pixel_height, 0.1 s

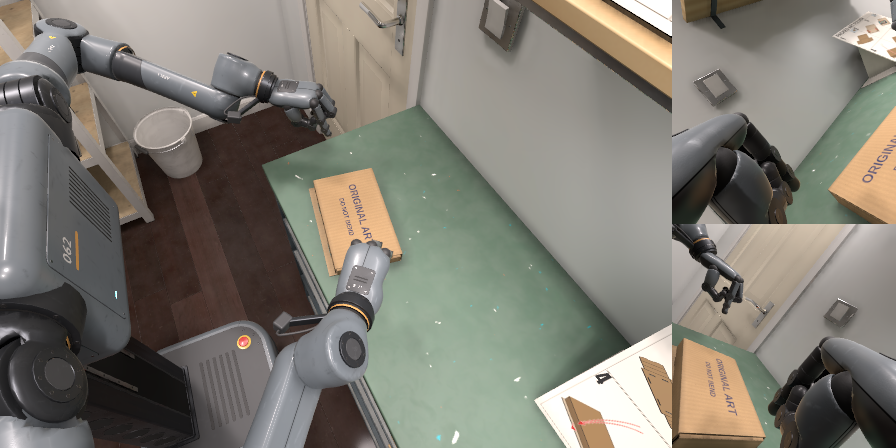R 13 630 327, 18 85 50, 29 -53 79, 0, tips 24 44 80, 24 47 124, 6 44 75, -13 40 67. L -60 630 651, 52 84 -11, -82 54 19, 0, tips 23 -44 81, 23 -47 124, 6 -44 75, -13 -40 67. Base. Camera 756, -5 84 54, 100 6 0

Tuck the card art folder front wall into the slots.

R366262126500500500500t500500500i500499500m500500500r500500500 L325128126t500499500i500501500m500500500r500500501 B500500500
